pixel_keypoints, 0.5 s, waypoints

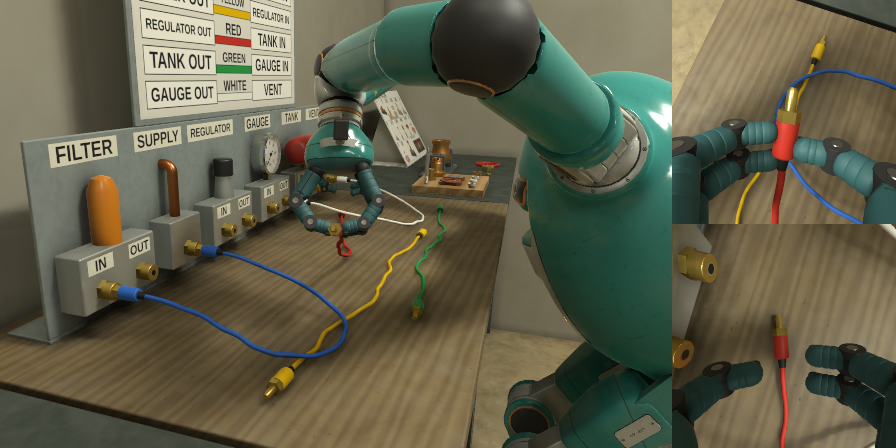R 18 -73 1273, 0 78 63, 100 2 -2, 30, tips 0 -24 130, 12 23 131, -12 23 131. L 2 15 700, -2 97 -24, -100 -2 3, 8, tips 0 14 129, 12 -12 131, -12 -10 130. Base. Camera 325, 1 -97 -26

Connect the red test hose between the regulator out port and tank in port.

R505420539494489522515490524t500499500i500500500m500500501 L502385500492516500508517500t500484490i500515492m500513493 B500500500
